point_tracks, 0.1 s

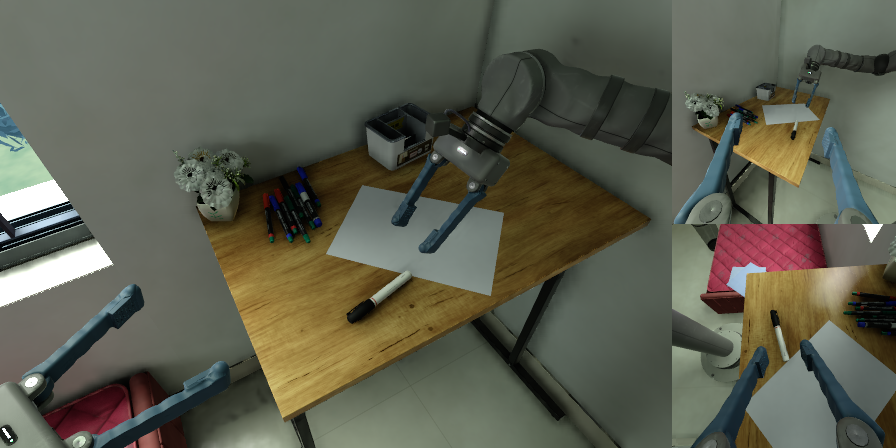R 125 10 650, -48 79 38, -54 -61 58, 51. L -166 113 420, 60 -46 65, 79 46 -41, 124. Camera 590, -7 -71 -71
0: (461.2, 165.1, 0.604)
1: (430.2, 244.1, 0.630)
2: (400.8, 215.8, 0.671)
10: (44.9, 428.3, 0.342)
11: (219.0, 379.0, 0.390)
12: (129.0, 297.7, 0.450)

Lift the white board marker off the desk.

0: (441.0, 173.9, 0.609)
1: (422.8, 254.6, 0.637)
2: (390.3, 229.5, 0.677)
10: (44.9, 428.3, 0.342)
11: (219.0, 379.1, 0.390)
12: (129.1, 297.7, 0.450)
